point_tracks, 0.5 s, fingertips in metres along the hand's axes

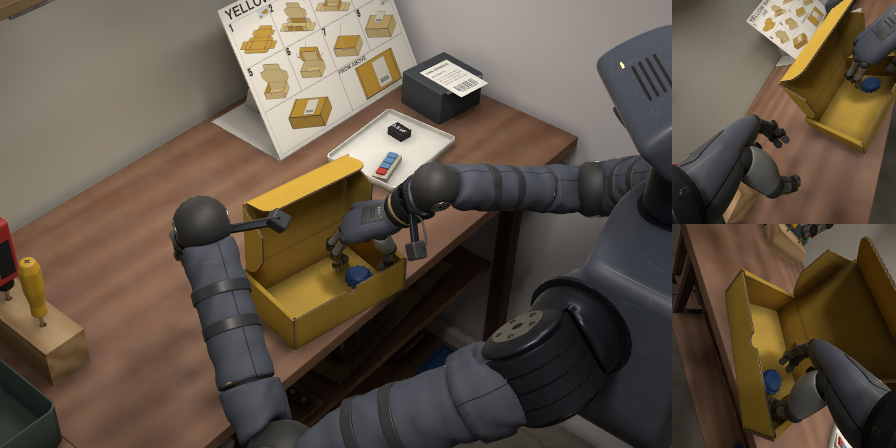R 45 63 1752, 2 59 81, -99 -8 9, 52, tips 15 15 124, 24 85 126, 7 79 126, -10 41 65, -21 39 59. L -175 81 1565, 0 76 65, 20 63 -75, 50, tips 15 -14 125, 23 -79 125, 6 -80 125, -10 -40 66, -21 -39 59. Base. Camera 1227, 1 -76 -64
0: (362.4, 217.8, 1.655)
1: (384.5, 263.5, 1.749)
2: (340.5, 259.7, 1.756)
3 thumb: (0.015, 0.015, 0.124)
4 index: (0.024, 0.085, 0.126)
5 middle: (0.007, 0.079, 0.126)
6 ring: (-0.010, 0.041, 0.065)
7 little: (-0.021, 0.039, 0.059)
10: (208.0, 215.3, 1.488)
11: (217.1, 295.4, 1.539)
12: (211.5, 262.9, 1.592)
13 thumb: (0.015, -0.014, 0.125)
14 index: (0.023, -0.079, 0.125)
15 middle: (0.006, -0.080, 0.125)
16 ring: (-0.010, -0.040, 0.066)
17 little: (-0.021, -0.039, 0.059)
base: (0.000, 0.000, 0.000)

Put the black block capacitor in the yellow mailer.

0: (414.1, 184.7, 1.630)
1: (424.0, 242.7, 1.715)
2: (382.4, 230.3, 1.724)
4 index: (0.024, 0.079, 0.126)
5 middle: (0.007, 0.080, 0.126)
6 ring: (-0.010, 0.040, 0.066)
7 little: (-0.021, 0.039, 0.058)
10: (208.3, 215.3, 1.487)
11: (217.4, 295.5, 1.538)
12: (211.8, 262.7, 1.591)
13 thumb: (0.016, -0.014, 0.125)
14 index: (0.023, -0.080, 0.125)
